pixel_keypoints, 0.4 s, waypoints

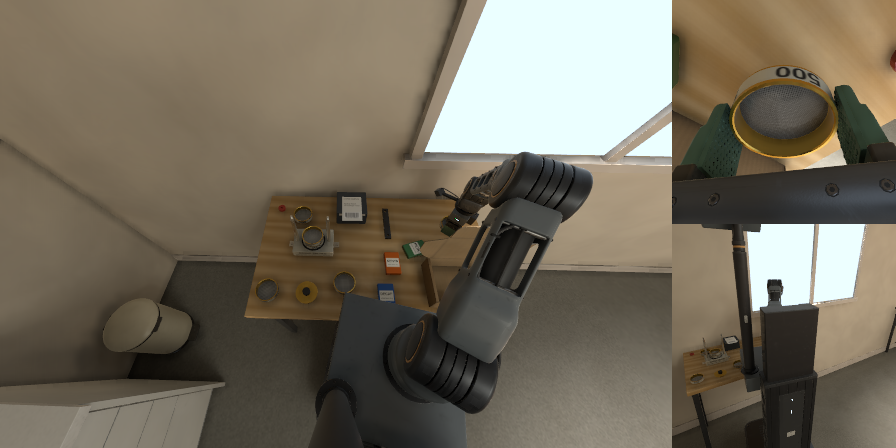R 431 1 833, 0 53 85, 64 -65 41, 75. Base. Head 13 58. Camera 782, 0 -53 -85

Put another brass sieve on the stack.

R604440400583487413595464412 B500500500
